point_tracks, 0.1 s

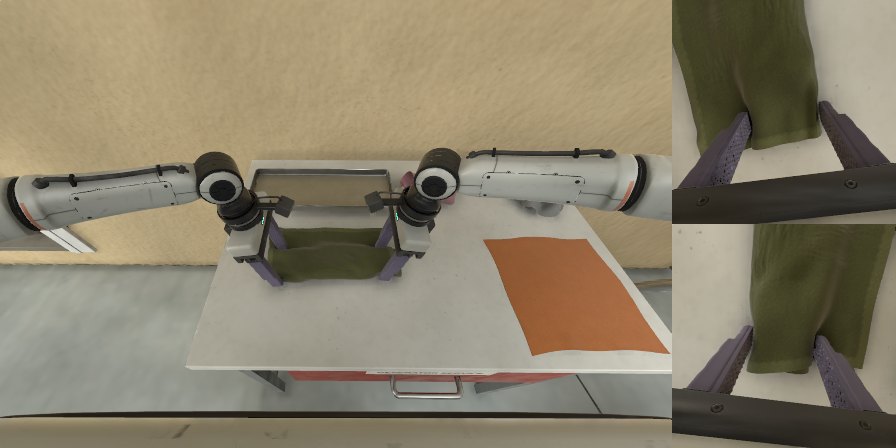R 108 81 589, -18 60 78, 0 -79 61, 72. L -129 88 583, 18 60 78, 0 79 -61, 82. Base. Head 0 52. Camera 1332, 0 -62 -79
0: (402.3, 227.4, 0.495)
1: (384.6, 276.9, 0.560)
2: (380.2, 241.6, 0.617)
10: (256.2, 231.2, 0.490)
11: (274.8, 282.8, 0.552)
12: (281.1, 243.1, 0.615)
base: (0.000, 0.000, 0.000)
head: (0.002, 0.907)

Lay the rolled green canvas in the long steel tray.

0: (402.3, 227.2, 0.496)
1: (384.4, 274.7, 0.564)
2: (380.4, 243.3, 0.614)
10: (256.3, 230.7, 0.491)
11: (275.2, 280.2, 0.556)
12: (280.9, 244.5, 0.612)
head: (0.002, 0.908)
